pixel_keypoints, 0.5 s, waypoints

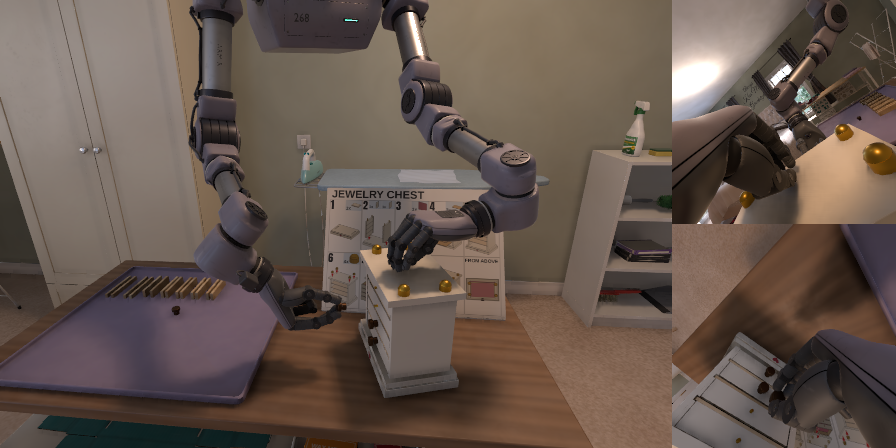R -5 153 691, 99 1 17, -7 94 34, 10, tips 15 32 124, 21 57 126, 5 56 125, -12 43 56, -28 40 51. L 113 68 674, -55 81 20, 82 48 32, 0, tips 16 -41 124, 21 -56 126, 5 -56 125, -12 -56 122, -30 -58 110. Base. Camera 1329, -2 -94 -35

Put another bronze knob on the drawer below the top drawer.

R446634505512616504512630499t500508498i500495498m500497499r500500500l500499500 L601478506572569513550550498t491532503i500501499m500500500r500500500l500500500 B500500500
